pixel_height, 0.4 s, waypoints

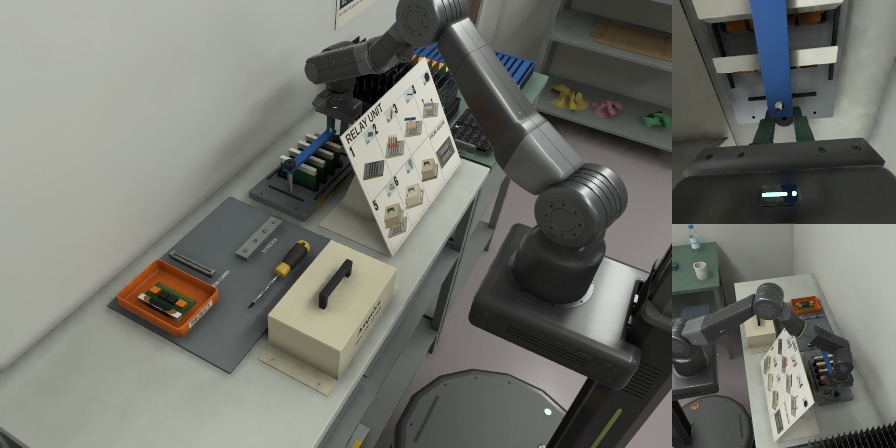R 49 885 1299, 0 100 0, -86 0 51, 25. Base. Camera 934, 4 68 74, 100 -5 0

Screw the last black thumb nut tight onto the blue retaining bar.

R337113124500491500475 B500500500
